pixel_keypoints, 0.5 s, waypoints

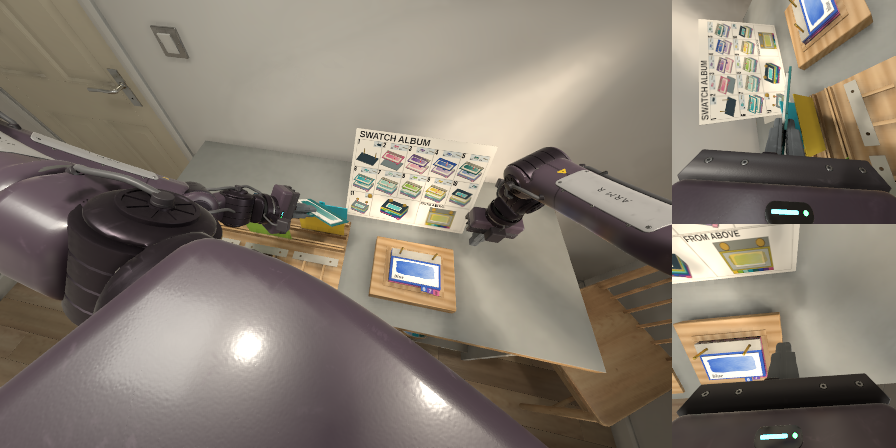R 385 47 676, 1 52 85, 98 17 -11, 0. L -70 -34 658, 67 0 74, -38 86 34, 5. Base. Head 39 58. Camera 753, 0 -53 -85

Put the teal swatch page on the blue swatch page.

R661489500 L512547516541523494543516491 B500500500
